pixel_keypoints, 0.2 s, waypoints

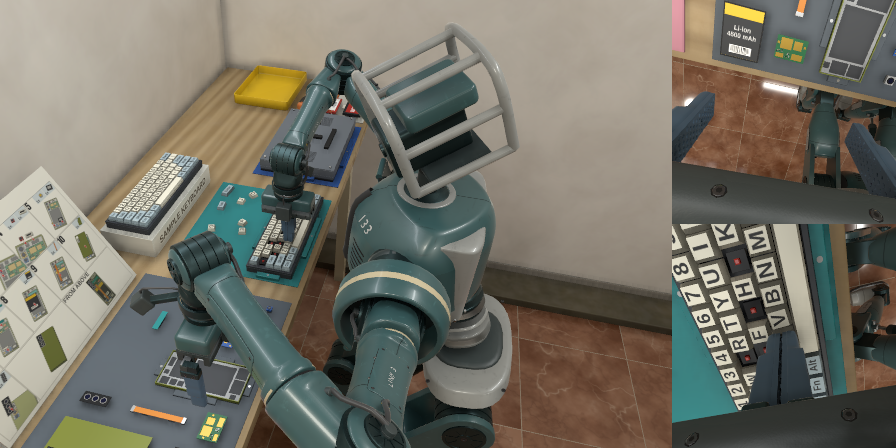R -110 26 1283, -4 77 64, 97 18 -15, 0. L -177 206 812, -4 77 64, 22 -61 76, 110. Base. Camera 887, 4 -77 -64

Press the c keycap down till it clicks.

R452460507449521506454522507 L371625500 B500500500
